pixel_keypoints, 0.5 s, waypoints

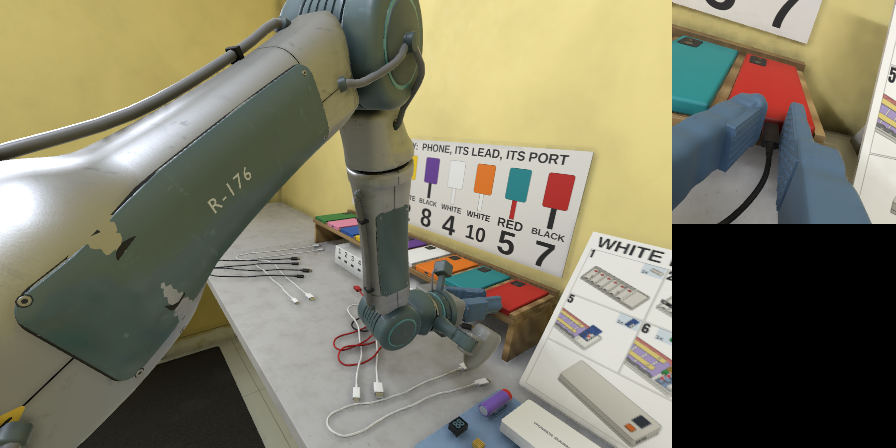R 299 152 632, 88 3 48, 46 26 -85, 14. Base. Camera 426, 4 -96 -28

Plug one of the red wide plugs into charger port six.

R595610452632593468655612444 B500500500
